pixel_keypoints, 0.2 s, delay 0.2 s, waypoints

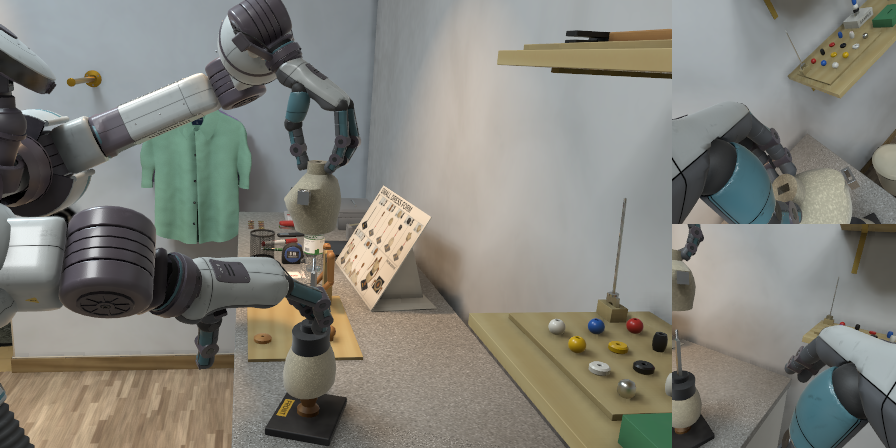R -94 138 783, 8 69 72, 92 -33 22, 119, tips 21 -14 152, 30 130 154, 6 130 155. L -29 -108 1064, -6 97 25, -98 -10 17, 27, tips 21 -33 153, 34 -80 155, 9 -80 154. Base. Camera 660, 5 -97 -25

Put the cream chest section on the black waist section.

R407570503371694501476633502t500500500i500500500m500500500 L485333510471437507491439511t503476494i498513496m499509496 B500499500
